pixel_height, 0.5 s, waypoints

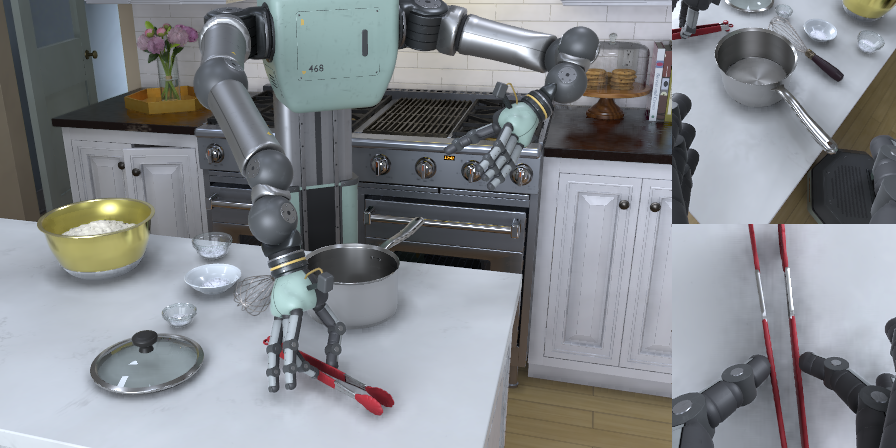R -36 612 1000, 30 86 -40, -74 -5 -67, 20, tips 0 -19 144, 23 79 145, 0 18 146, -23 79 145. L 243 404 1372, -79 57 -22, -32 -7 95, 126, tips 0 76 145, 23 -74 147, 0 -74 147, -23 -74 147. Camera 643, -1 36 93, 100 2 0

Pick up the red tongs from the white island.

R313358030504500502544t500478501i500522485m500520499r500522485 L469160239500500500500
